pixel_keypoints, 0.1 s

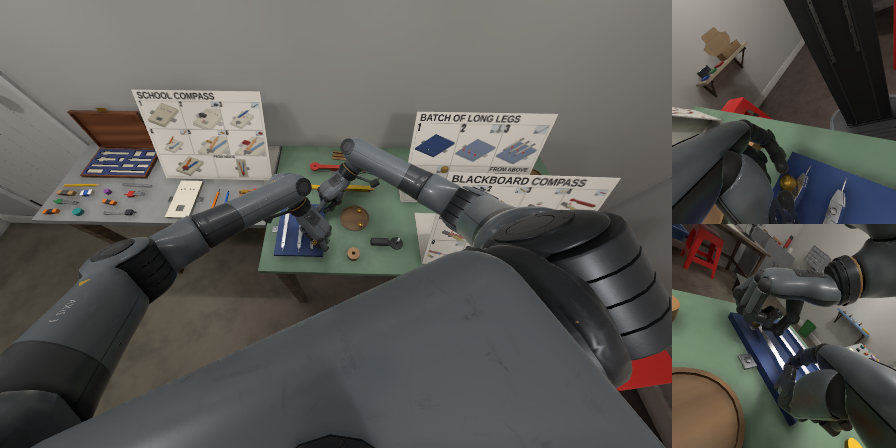R -22 -58 801, -13 54 83, -85 37 -37, 0, tips 35 77 94, 30 110 120, 6 40 65, -13 37 60. L -64 59 733, -1 48 88, -82 -51 27, 9, tips 17 -29 108, 25 -64 109, 6 -44 75, -13 -41 66. Base. Head -24 61. Camera 696, 0 -48 -88

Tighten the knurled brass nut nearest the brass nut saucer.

R497441503497473505489477501t500500500i500496502m500500500r500500500 L476499502473524498485526505t500500500i500500500m500500500r500500500 B500500500
